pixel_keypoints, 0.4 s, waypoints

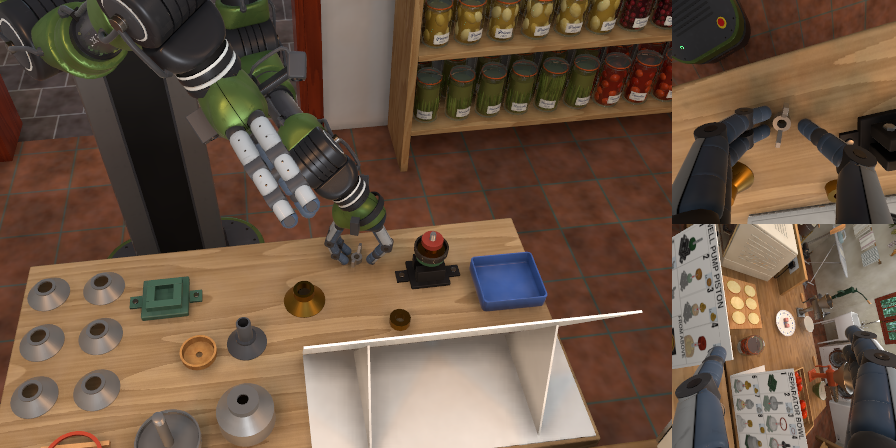R -35 -19 667, 55 83 1, -1 3 -100, 126, tips 0 -75 146, 12 74 147, -12 74 147. L 40 56 1227, 1 67 75, 98 16 -15, 29, tips 0 24 145, 12 -22 147, -12 -22 147. Camera 968, -1 -67 -74

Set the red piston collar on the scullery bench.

R396318500 L527427446543506449508498451t500506501i500494500m500493500
